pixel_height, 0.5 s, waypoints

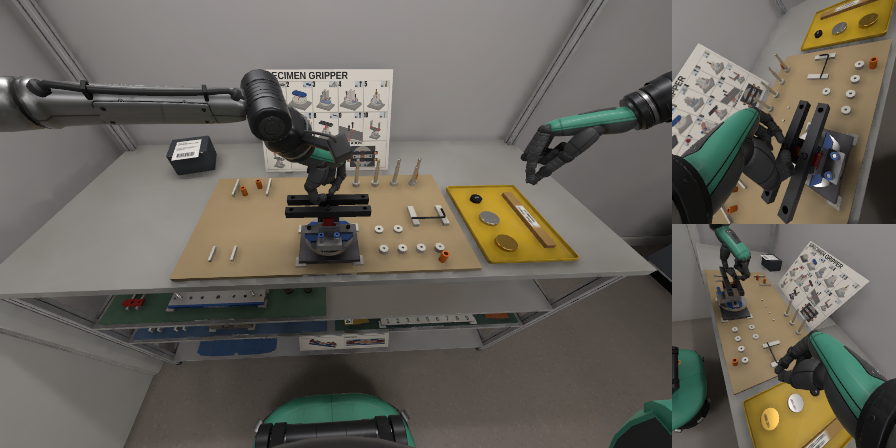R 376 253 349, -23 94 -25, -73 0 68, 0, tips 10 44 125, 21 49 124, 6 44 71, -10 41 64, -22 39 57. L -17 309 350, -5 100 -5, -61 -7 -79, 5, tips 18 -33 106, 18 -59 108, 6 -45 62, -10 -43 56, -22 -42 51. Base. Head -3 40. Camera 457, 1 74 67, 100 -1 0

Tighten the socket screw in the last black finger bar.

R533176204500500500501t502500500i500500500m500500500r500500500l501500499 L325197148500474500501t500500500i499500501m500501501r500501500l501500500
